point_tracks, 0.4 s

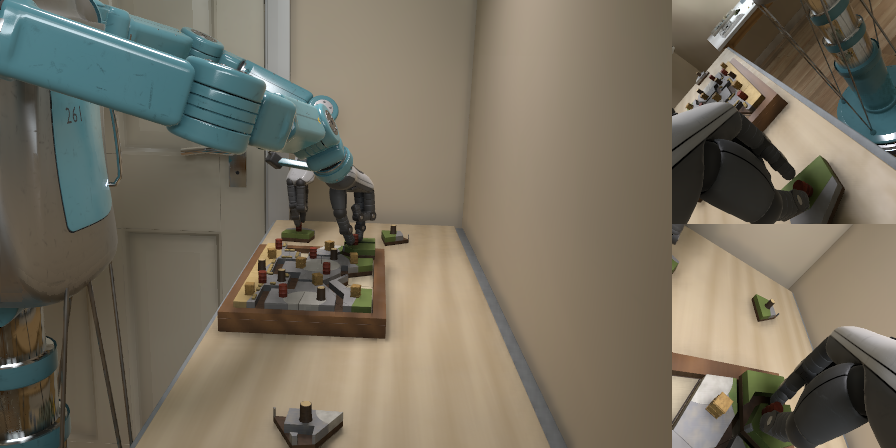R 32 18 1161, 7 95 29, 65 -26 72, 1, tips 15 34 124, 16 58 126, 7 44 69. L -73 -13 1375, -2 97 24, 21 -23 95, 5, tips 15 -33 125, 15 -62 125, 6 -44 74. Base. Camera 377, 2 -97 -24
0: (349.6, 164.6, 1.126)
1: (349.8, 235.4, 1.154)
2: (357.7, 231.9, 1.169)
3: (0.015, 0.034, 0.124)
4: (0.016, 0.058, 0.126)
5: (0.007, 0.044, 0.069)
10: (299.1, 157.5, 1.346)
11: (300.3, 215.3, 1.387)
12: (297.0, 218.1, 1.363)
13: (0.015, -0.033, 0.125)
14: (0.015, -0.062, 0.125)
15: (0.006, -0.044, 0.074)
base: (0.000, 0.000, 0.000)

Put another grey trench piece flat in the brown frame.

0: (347.0, 166.5, 1.125)
1: (347.9, 237.2, 1.153)
2: (355.2, 233.9, 1.167)
3: (0.015, 0.038, 0.123)
4: (0.016, 0.054, 0.125)
5: (0.006, 0.044, 0.070)
10: (298.6, 163.4, 1.350)
11: (299.6, 221.2, 1.388)
12: (297.0, 223.5, 1.369)
13: (0.015, -0.036, 0.124)
14: (0.015, -0.058, 0.125)
15: (0.006, -0.044, 0.075)
